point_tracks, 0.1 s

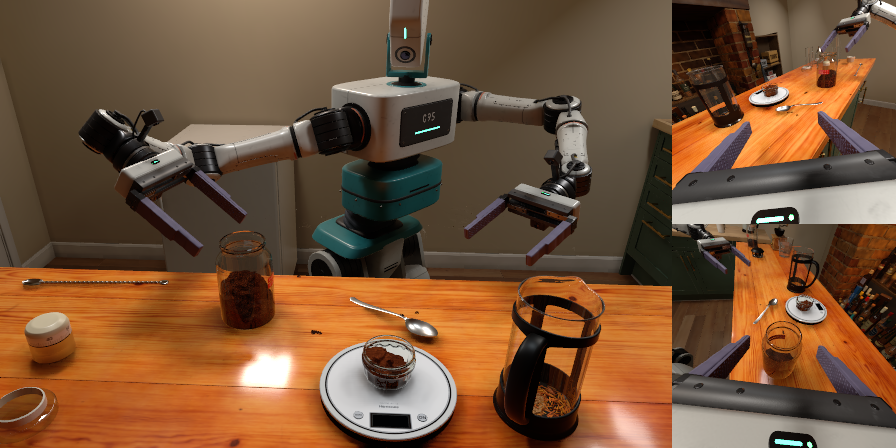R -201 10 831, 76 65 -3, -37 39 -84, 124. L 306 36 917, -75 50 -42, -62 -34 71, 124. Camera 524, 0 -91 -42
0: (163.5, 183.1, 0.834)
1: (239.2, 212.7, 0.892)
2: (190.7, 247.1, 0.770)
10: (535.5, 210.8, 0.968)
11: (467.3, 229.2, 0.968)
12: (533.3, 257.2, 0.866)

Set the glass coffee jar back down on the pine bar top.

done
